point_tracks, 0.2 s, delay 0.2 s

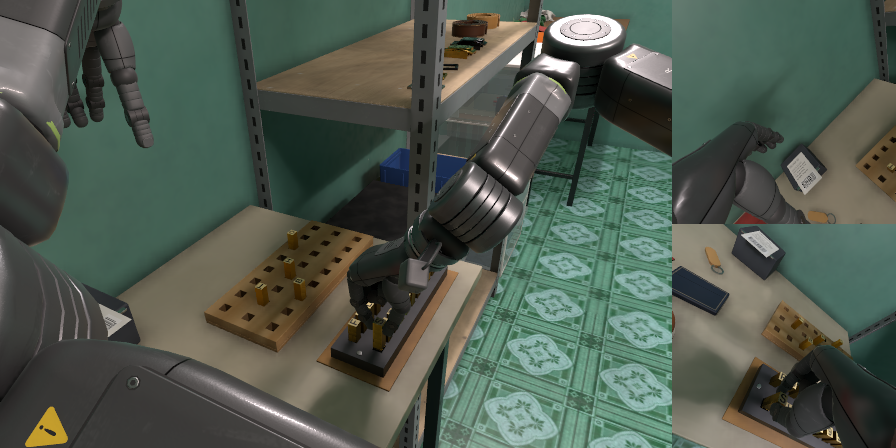R 56 130 630, 6 85 52, -83 -25 49, 2, tips 15 34 124, 17 57 125, 7 45 63, -10 42 56, -22 41 51. L -221 -101 479, 5 86 51, 73 32 -60, 96, tips 15 12 123, 21 -106 124, 4 -106 125, -13 -107 122, -28 -104 102. Base. Camera 1283, -5 -86 -51
0: (376.7, 246.8, 0.567)
1: (385.1, 325.3, 0.625)
2: (370.2, 319.3, 0.635)
3: (0.015, 0.034, 0.124)
4: (0.017, 0.057, 0.125)
5: (0.007, 0.045, 0.063)
6: (-0.010, 0.042, 0.056)
7: (-0.022, 0.041, 0.051)
10: (74.2, -11.5, 0.418)
11: (142.0, 134.0, 0.444)
12: (88.8, 111.3, 0.514)
13: (0.015, 0.012, 0.123)
14: (0.021, -0.106, 0.124)
15: (0.004, -0.106, 0.125)
16: (-0.013, -0.107, 0.122)
17: (-0.028, -0.104, 0.102)
base: (0.000, 0.000, 0.000)

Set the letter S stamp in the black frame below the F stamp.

0: (376.6, 251.2, 0.570)
1: (384.3, 328.6, 0.629)
2: (371.0, 323.2, 0.638)
3: (0.016, 0.044, 0.121)
4: (0.018, 0.048, 0.121)
6: (-0.011, 0.042, 0.057)
7: (-0.021, 0.041, 0.052)
10: (74.6, -11.4, 0.418)
11: (142.1, 134.1, 0.444)
12: (88.9, 111.4, 0.514)
